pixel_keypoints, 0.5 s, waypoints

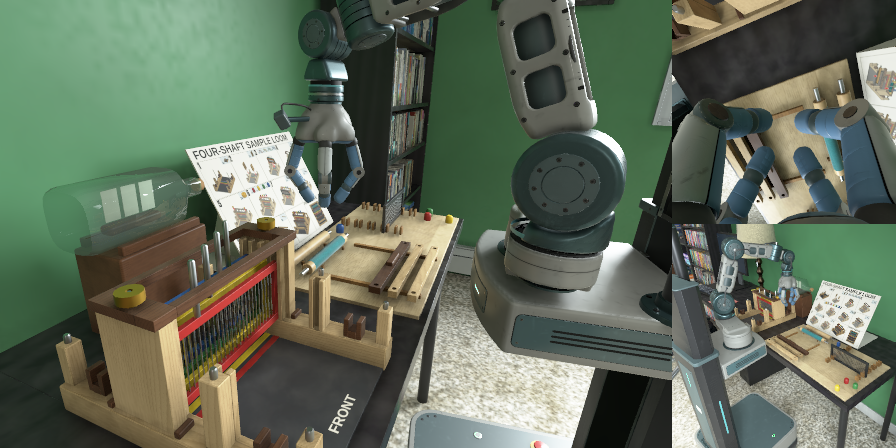R -21 -55 702, -2 95 32, -3 -32 95, 36, tips 0 -28 157, 27 0 157, 0 27 157, -27 0 157. Base. Camera 388, 2 -94 -33

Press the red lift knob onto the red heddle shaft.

R540382733540466728534455718t500500500i501500501m500501501r499500501 B500500500
